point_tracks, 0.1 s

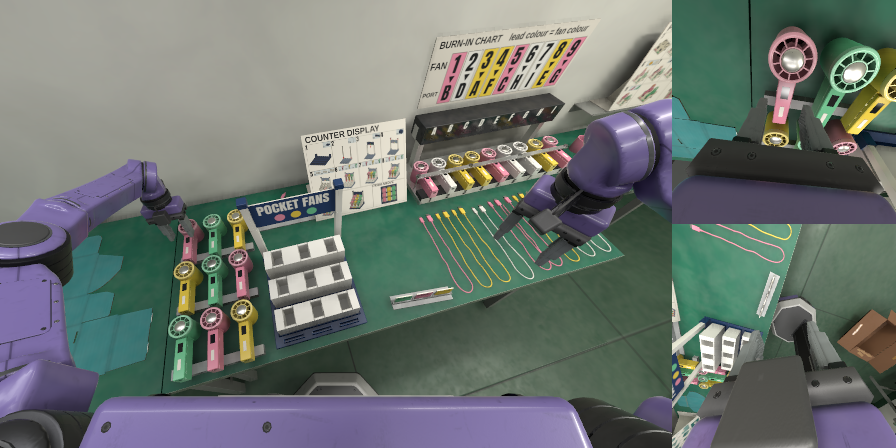R 330 35 452, 0 58 81, 71 57 -41, 64. L -477 30 787, 5 72 70, 97 -21 15, 46. Base. Head 0 54. Camera 760, 0 -58 -81
0: (572.7, 197.5, 0.355)
1: (498.5, 228.8, 0.469)
2: (546.4, 257.5, 0.435)
10: (159.4, 202.6, 0.703)
11: (191.2, 230.3, 0.791)
12: (168.8, 235.0, 0.782)
base: (0.000, 0.000, 0.000)
head: (0.000, 0.949)

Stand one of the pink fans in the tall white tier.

0: (573.2, 197.9, 0.354)
1: (498.8, 229.2, 0.468)
2: (546.8, 258.0, 0.434)
10: (161.2, 204.3, 0.709)
11: (192.5, 231.3, 0.799)
12: (170.1, 236.1, 0.788)
base: (0.000, 0.000, 0.001)
